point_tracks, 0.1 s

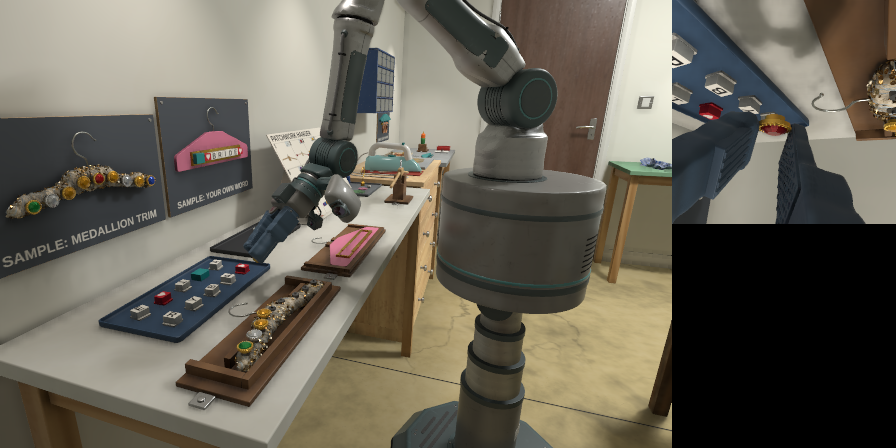R -143 53 728, -56 76 -33, 58 7 -81, 19. Base. Camera 350, 0 -96 -29
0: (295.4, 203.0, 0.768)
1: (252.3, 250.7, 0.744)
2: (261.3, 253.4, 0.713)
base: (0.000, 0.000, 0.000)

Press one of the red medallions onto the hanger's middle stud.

0: (301.4, 211.4, 0.721)
1: (259.2, 264.0, 0.685)
2: (264.9, 265.6, 0.669)
